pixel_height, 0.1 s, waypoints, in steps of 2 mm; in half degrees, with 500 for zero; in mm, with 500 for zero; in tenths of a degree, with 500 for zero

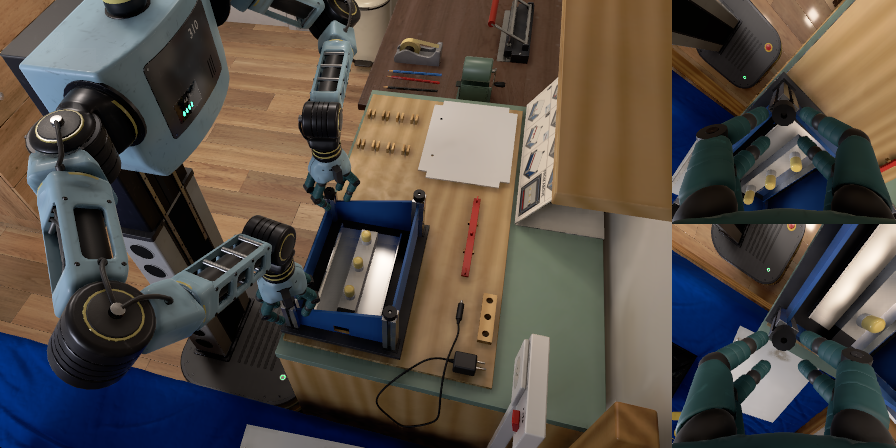R -164 872 474, 0 100 1, 95 0 31, 32, tips 19 -24 131, 19 24 131, -19 24 131, -19 -23 131. L -83 871 744, 0 100 0, 88 0 47, 32, tips 19 24 131, 19 -24 131, -19 -24 131, -19 24 131. Base. Camera 1793, -7 79 61, 100 9 0

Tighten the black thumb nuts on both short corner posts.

R293304460500450500501t500500500i500500500m500500500r500500500 L335193461500451499500t500500500i500500500m500500500r500500500 B501500500
